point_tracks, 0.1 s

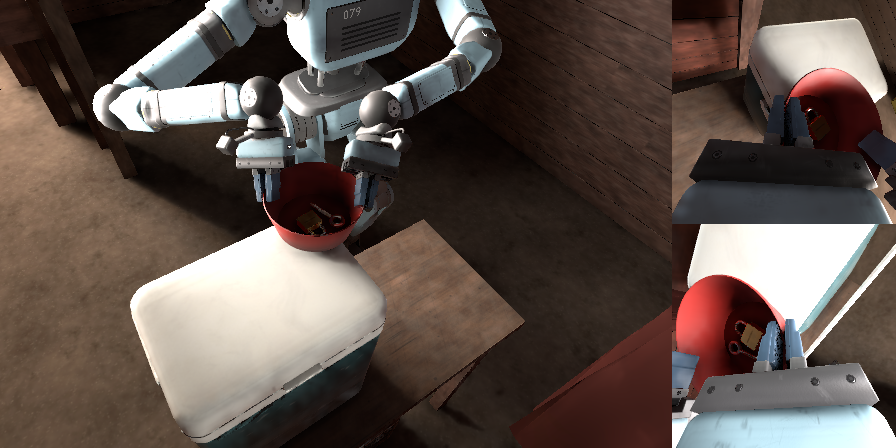R -127 -56 791, 4 98 20, -95 -3 30, 8. L 52 -42 775, -18 98 -9, -96 -20 -22, 5. Camera 1089, 4 -63 -78
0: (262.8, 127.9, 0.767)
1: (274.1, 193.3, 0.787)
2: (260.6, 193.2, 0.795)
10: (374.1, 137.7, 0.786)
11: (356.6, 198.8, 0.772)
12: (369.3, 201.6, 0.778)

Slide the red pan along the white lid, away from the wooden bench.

0: (262.6, 128.0, 0.767)
1: (272.0, 193.3, 0.788)
2: (262.3, 193.2, 0.794)
10: (374.2, 137.8, 0.786)
11: (358.0, 199.2, 0.773)
12: (368.2, 201.5, 0.777)
